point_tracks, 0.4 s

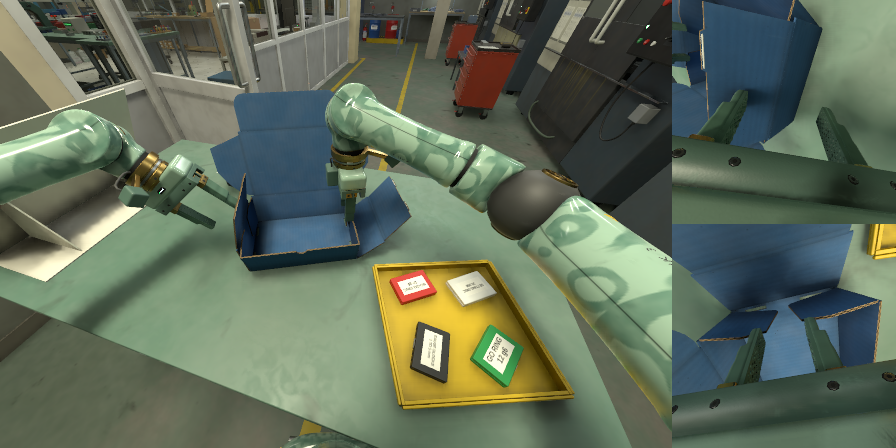R 26 -36 521, 1 70 71, 14 71 -69, 44. L -245 -23 477, 60 49 63, -79 50 36, 75. Base. Head 0 46. Camera 441, 0 -69 -72
0: (348.0, 161.0, 0.435)
1: (343.9, 198.8, 0.543)
2: (348.8, 216.8, 0.499)
10: (157.7, 177.0, 0.401)
11: (206.8, 223.2, 0.494)
12: (233.6, 200.0, 0.460)
base: (0.000, 0.000, 0.000)
head: (-0.001, 0.803)

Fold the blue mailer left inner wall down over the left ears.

0: (346.9, 167.4, 0.447)
1: (344.0, 206.8, 0.546)
2: (346.9, 218.0, 0.517)
10: (158.2, 177.0, 0.402)
11: (207.1, 223.1, 0.495)
12: (233.9, 200.0, 0.461)
head: (0.001, 0.803)
